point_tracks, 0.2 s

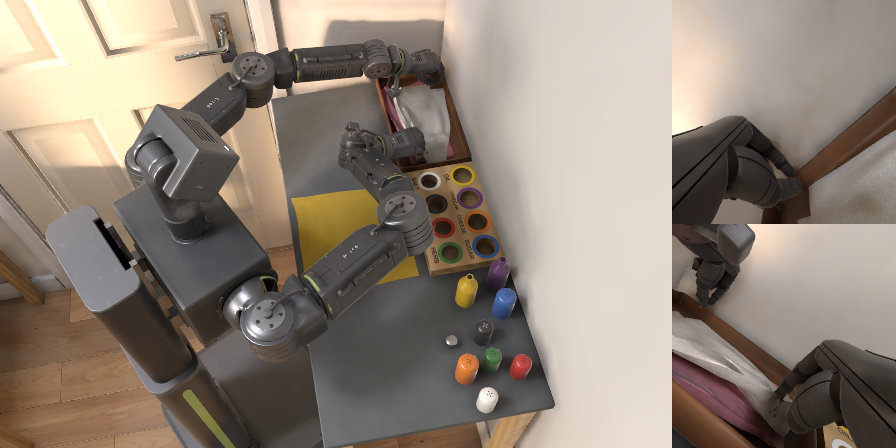R 191 -184 1592, 43 18 88, 82 -48 -31, 0, tips 13 34 103, 14 46 104, 6 37 53, -9 36 47, -18 35 43. L 247 -356 1676, 40 31 87, -87 41 25, 0, tips 13 -32 105, 13 -48 105, 6 -37 62, -8 -34 55, -18 -33 50. Base. Camera 1311, -6 -52 -85
0: (398.0, 129.9, 1.486)
1: (412.1, 147.4, 1.595)
2: (419.4, 143.1, 1.589)
3: (0.013, 0.034, 0.103)
4: (0.014, 0.046, 0.104)
5: (0.006, 0.037, 0.053)
6: (-0.009, 0.036, 0.047)
7: (-0.018, 0.035, 0.043)
10: (420.7, 54.7, 1.572)
11: (430.8, 81.8, 1.679)
12: (438.1, 78.1, 1.674)
13: (0.013, -0.032, 0.105)
14: (0.013, -0.048, 0.105)
15: (0.006, -0.037, 0.062)
16: (-0.008, -0.034, 0.055)
17: (-0.018, -0.033, 0.050)
base: (0.000, 0.000, 0.000)

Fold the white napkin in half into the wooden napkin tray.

0: (397.8, 129.9, 1.486)
1: (412.0, 147.4, 1.595)
2: (419.2, 143.0, 1.589)
3: (0.014, 0.044, 0.100)
4: (0.016, 0.037, 0.100)
10: (422.6, 60.7, 1.591)
11: (433.0, 87.8, 1.696)
12: (440.3, 84.0, 1.691)
13: (0.013, -0.037, 0.105)
14: (0.014, -0.044, 0.105)
17: (-0.017, -0.033, 0.050)
